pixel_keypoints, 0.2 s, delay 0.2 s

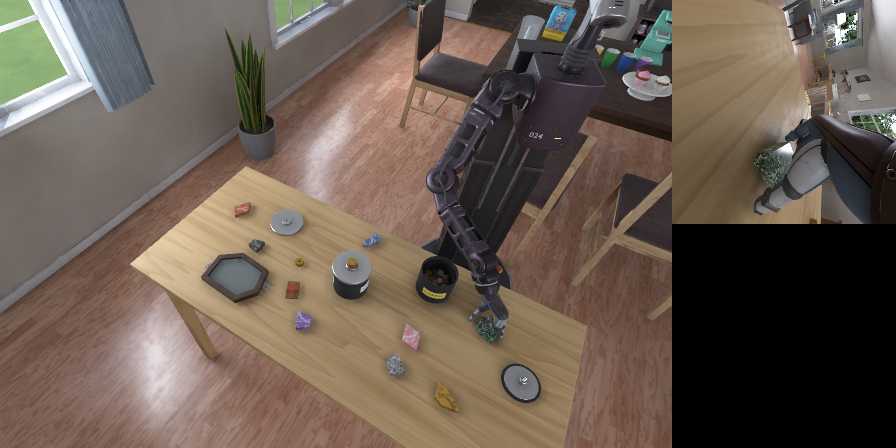R 438 302 1116, -33 87 37, 80 47 -38, 54, tips 13 -6 104, 13 85 105, 5 37 63, -8 34 55, -18 32 50. Base. Camera 1049, 2 -65 -76

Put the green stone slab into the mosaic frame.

R667604504637644502658663505t500500500i500499500m501500500r500499500l500500500 B500500500
